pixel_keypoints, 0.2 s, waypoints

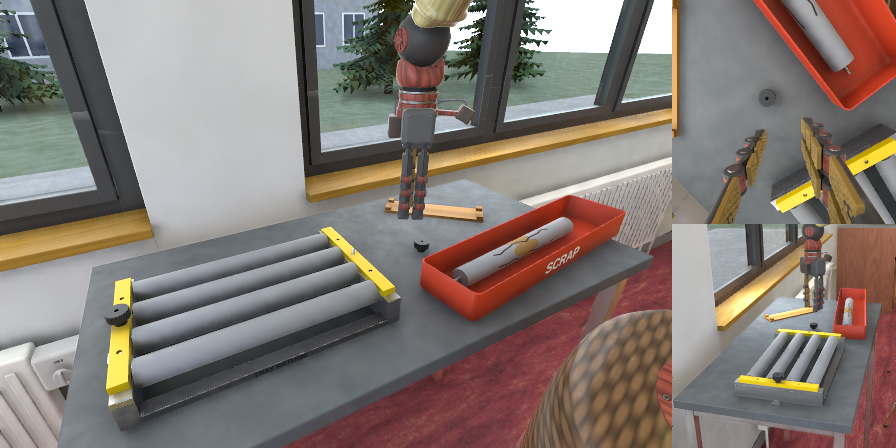R 140 -41 684, 2 89 46, -8 46 -88, 43. Camera 1254, -3 -89 -46

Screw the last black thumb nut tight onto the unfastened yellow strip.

R593394556599475529574485576
